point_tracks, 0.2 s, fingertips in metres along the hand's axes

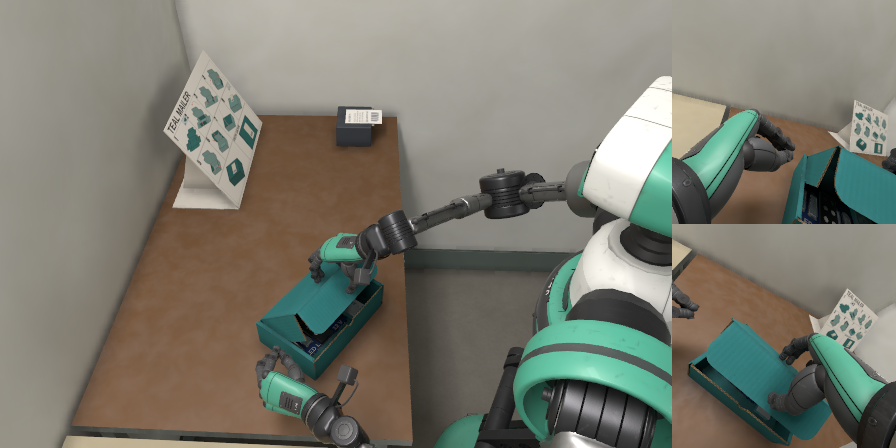R -4 118 1092, -6 68 73, -89 -37 27, 54, tips 15 12 124, 23 81 126, 7 81 125, -10 40 66, -22 39 59. L -108 248 1008, -17 -36 92, 97 11 22, 0, tips 15 -41 125, 24 -51 126, 6 -52 126, -10 -40 66, -22 -39 60. Base. Camera 1028, -2 -71 -71
0: (337.0, 242.3, 1.005)
1: (349.5, 288.1, 1.082)
2: (317.4, 273.7, 1.102)
3 thumb: (0.015, 0.012, 0.124)
4 index: (0.023, 0.081, 0.126)
5 middle: (0.007, 0.081, 0.125)
6 ring: (-0.010, 0.040, 0.066)
7 little: (-0.022, 0.039, 0.059)
10: (282.7, 395.9, 0.898)
11: (282.9, 354.6, 1.010)
12: (272.4, 354.0, 1.006)
13 thumb: (0.015, -0.041, 0.125)
14 index: (0.024, -0.051, 0.126)
15 middle: (0.006, -0.052, 0.126)
16 ring: (-0.010, -0.040, 0.066)
17 little: (-0.022, -0.039, 0.060)
base: (0.000, 0.000, 0.000)

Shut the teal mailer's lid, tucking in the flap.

0: (337.0, 242.5, 1.005)
1: (349.3, 288.1, 1.083)
2: (317.8, 274.0, 1.102)
3 thumb: (0.015, 0.012, 0.125)
4 index: (0.023, 0.080, 0.125)
6 ring: (-0.010, 0.040, 0.067)
7 little: (-0.021, 0.039, 0.060)
10: (265.8, 390.4, 0.887)
11: (273.4, 352.2, 1.002)
12: (263.1, 349.6, 0.998)
13 thumb: (0.017, -0.061, 0.117)
14 index: (0.022, -0.041, 0.122)
15 middle: (0.005, -0.045, 0.121)
16 ring: (-0.010, -0.040, 0.063)
17 little: (-0.021, -0.039, 0.057)
